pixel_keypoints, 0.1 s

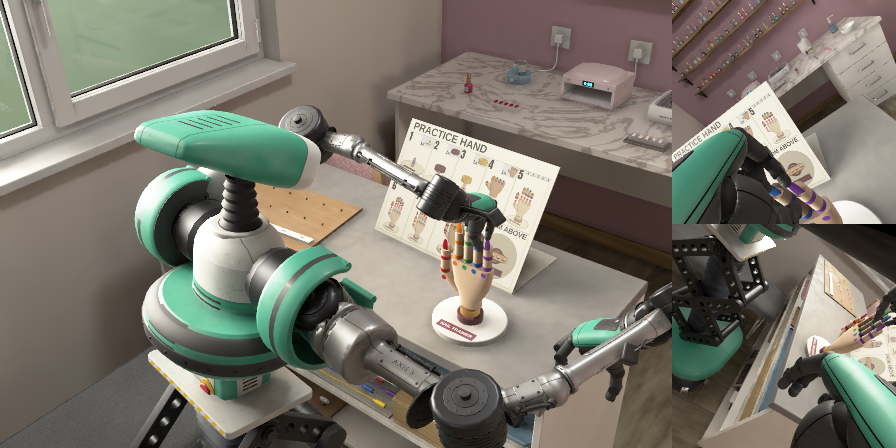R 403 253 1194, 6 84 53, -70 -35 62, 65, tips 15 7 124, 24 87 126, 7 87 125, -10 41 66, -21 39 60. L 287 31 1447, 21 72 67, -58 64 -50, 7, tips 15 -31 125, 15 -63 125, 7 -44 74, -10 -41 65, -22 -39 59. Base. Camera 1037, -5 -85 -52

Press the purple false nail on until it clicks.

R759647501775754499724714502t500500500i500500500m500500500l500501499 L641462505642535505648525503t500500500i499500500m500500500r500500499l500500499 B500500500
